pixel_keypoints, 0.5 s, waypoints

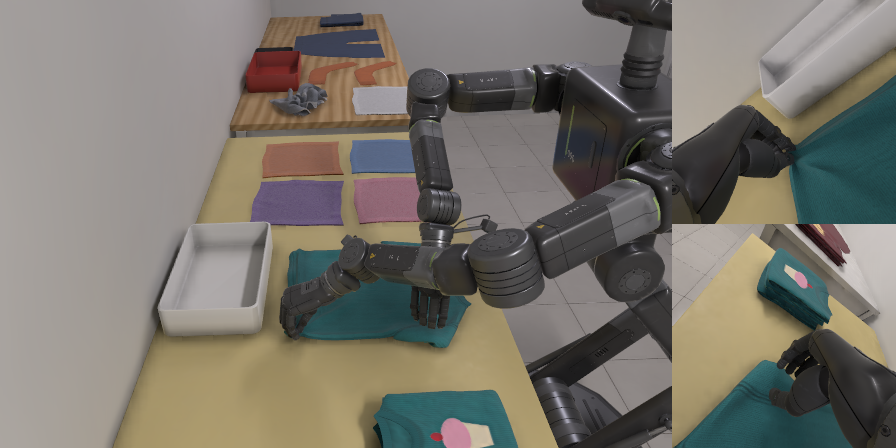R 208 186 1132, 3 86 52, -18 51 -84, 28, tips 15 25 124, 21 68 125, 4 69 125, -12 69 121, -27 71 109. L -81 213 1160, -15 84 53, 99 11 10, 0, tips 14 -42 125, 23 -54 127, 3 -48 125, -13 -47 122, -27 -49 109. Base. Camera 823, -3 -85 -53

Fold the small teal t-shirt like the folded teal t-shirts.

R607583497602639500602666496t500500500i500500500m500500500l499500500 L467584500465651500456650500t506462479i495526488m502509495r500500500l500499500 B500500500
